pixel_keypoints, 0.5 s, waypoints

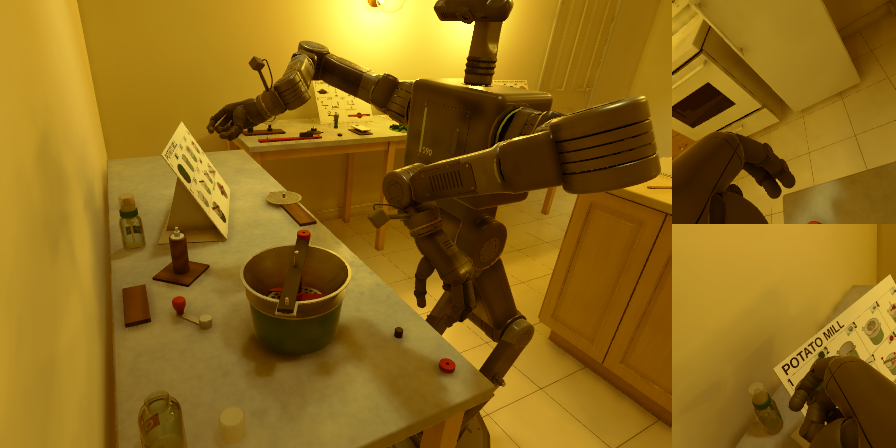R -298 -213 1001, -60 77 -20, -66 -35 66, 27, tips 16 17 106, 16 76 107, 6 44 74, -10 40 66, -22 39 60. L 178 150 720, -5 90 43, -69 -34 63, 45, tips 16 -16 125, 24 -77 126, 6 -76 125, -10 -40 66, -21 -39 60. Base. Camera 584, 5 -90 -43

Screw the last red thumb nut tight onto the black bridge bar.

R410317500384373497373366502t500500500i501501500m500500500l500500500 L624602574594672557632690582t500500500i500500500m500500500r500500500l499500499 B500500500
